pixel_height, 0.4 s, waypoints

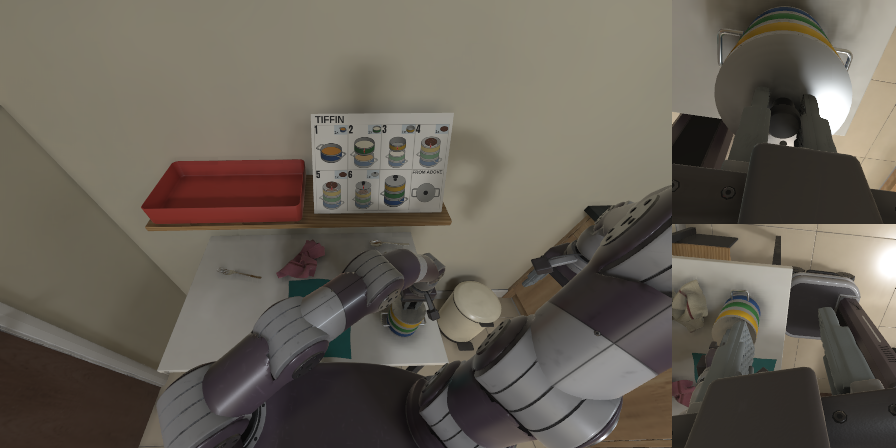R 452 512 253, 0 100 0, 30 0 -96, 54. L 241 787 352, 0 100 1, 100 0 1, 24. Base. Head 0 48. Camera 943, 0 74 67, 100 0 0

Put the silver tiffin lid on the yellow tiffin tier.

R541293431 L408304157500501501490 B500500500
